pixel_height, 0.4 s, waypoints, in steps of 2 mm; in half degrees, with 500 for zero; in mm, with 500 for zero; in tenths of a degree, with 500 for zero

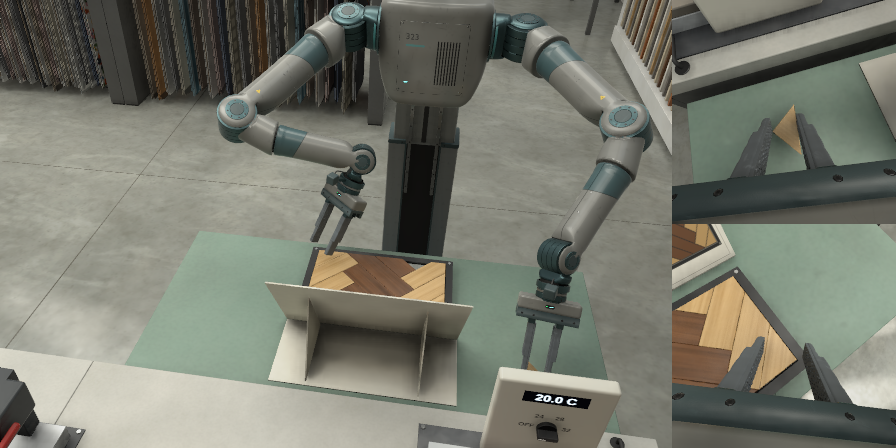R -33 1046 1272, -40 87 -29, -59 0 81, 58. L 441 1064 856, -15 85 -50, -95 0 30, 37. Base. Camera 1953, 0 61 79, 100 0 0

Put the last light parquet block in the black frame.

R298225493501500499532 L504330461500539501494 B500500500
